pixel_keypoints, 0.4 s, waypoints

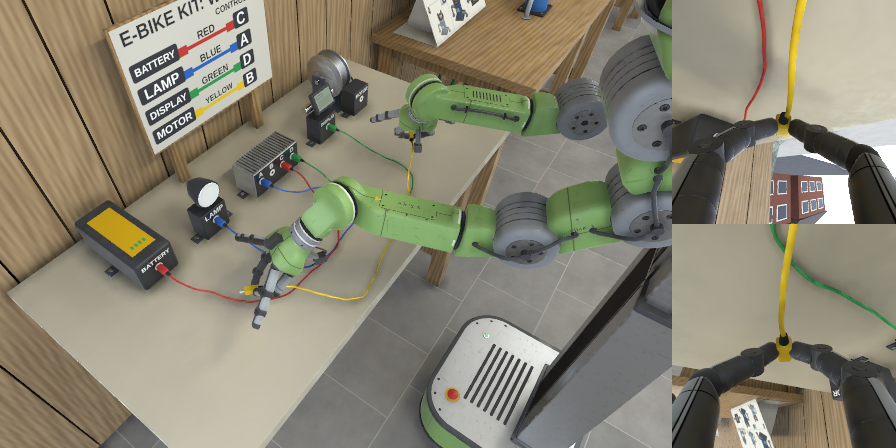R 201 -251 1231, 3 6 100, -100 -2 3, 7, tips 18 -11 146, 18 12 146, -18 103 128, -18 -101 130. L -167 117 906, -69 61 39, 28 72 -64, 7, tips 18 10 145, 18 -13 145, -18 -104 128, -18 103 128. Base. Camera 1713, 0 -66 -75

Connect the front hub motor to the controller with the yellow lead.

R579308556566330550559332546t500532479i500454465m500500500r500499499 L476471585437511606439501600t500470480i499543469m500500500r500501500 B500500500
